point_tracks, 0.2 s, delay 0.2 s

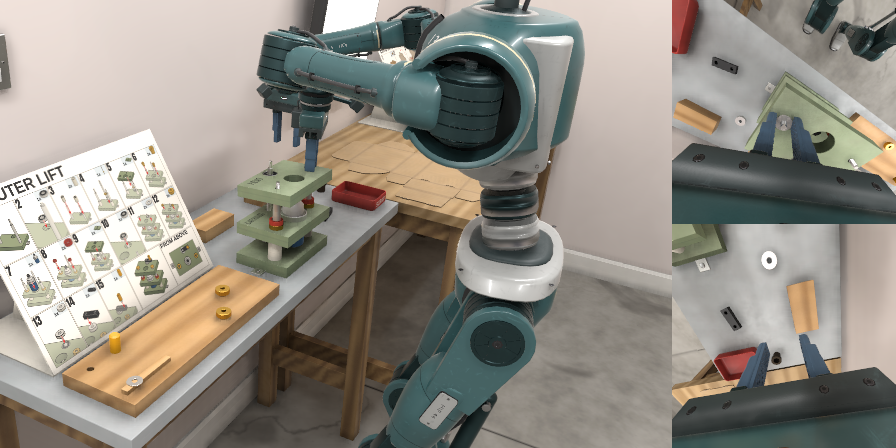R -118 -205 1704, -8 90 44, -89 -25 37, 42. L -53 -128 1484, -8 90 43, -11 42 -90, 22. Base. Camera 687, 7 -90 -43
0: (288.3, 89.4, 1.652)
1: (297.2, 140.9, 1.693)
2: (274.8, 135.4, 1.715)
10: (314.1, 106.9, 1.433)
11: (308.6, 165.7, 1.466)
12: (311.4, 158.9, 1.503)
base: (0.000, 0.000, 0.000)

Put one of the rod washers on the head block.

0: (288.3, 89.4, 1.652)
1: (297.2, 140.8, 1.692)
2: (274.8, 135.4, 1.715)
10: (314.0, 106.9, 1.433)
11: (308.1, 166.8, 1.460)
12: (311.7, 157.9, 1.509)
